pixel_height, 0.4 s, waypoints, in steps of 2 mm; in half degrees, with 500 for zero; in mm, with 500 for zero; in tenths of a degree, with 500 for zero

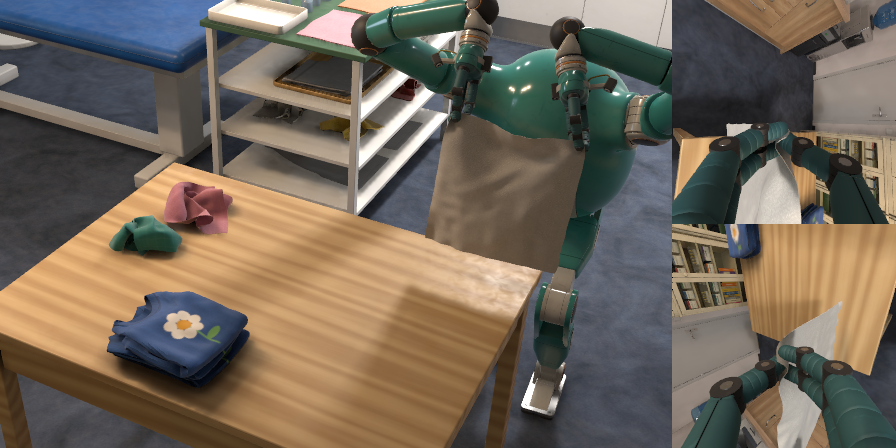R 268 859 1720, -22 71 -67, 32 70 63, 0, tips 0 -5 146, 12 2 146, -12 4 147. L 491 860 1609, 4 66 -75, -33 -70 -63, 0, tips 0 3 142, 12 -4 144, -12 -7 145. Base. Camera 1978, 1 55 84, 100 -2 0

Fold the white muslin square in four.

R457113560500500500500t500516491i500487494m500488494 L578143560500500500500t500491495i500507497m500509495 B426477501
